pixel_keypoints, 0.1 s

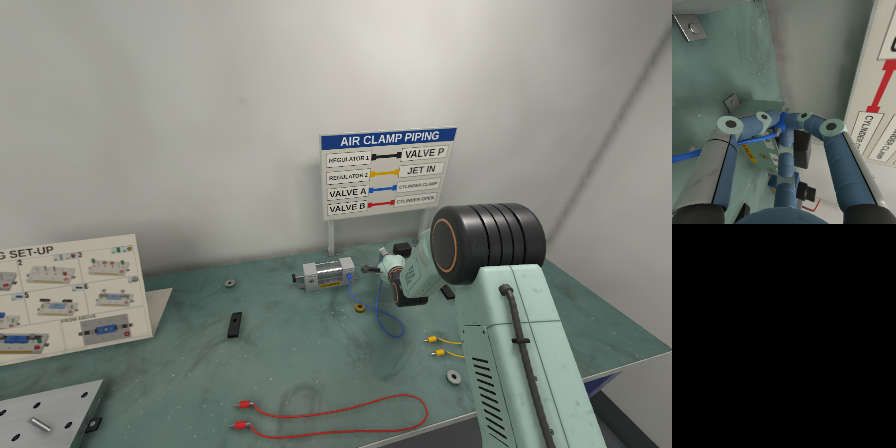R 170 118 887, -6 -21 98, 56 -82 -14, 9, tips 0 -14 146, 7 6 144, -10 10 146. Base. Head -13 33. Camera 1528, 0 -83 -55

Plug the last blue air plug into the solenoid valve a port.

R557570503546553502549547503t500502500i501499501m501496498 B500500500
